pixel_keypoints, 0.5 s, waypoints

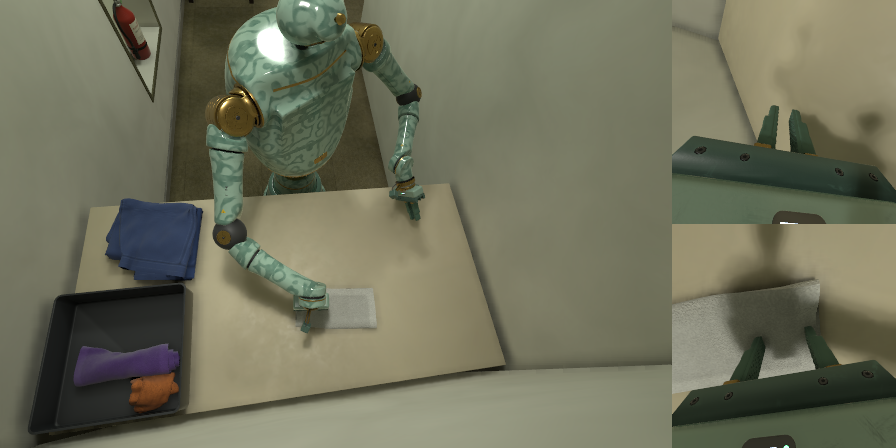R -89 287 1148, -11 41 91, -99 0 -12, 55. L 298 -28 1264, 33 87 36, -52 -16 84, 16. Base. Camera 1186, 10 -42 -90

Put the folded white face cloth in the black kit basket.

R474612504482622503463624504 L569444500574486500581488500 B500500500
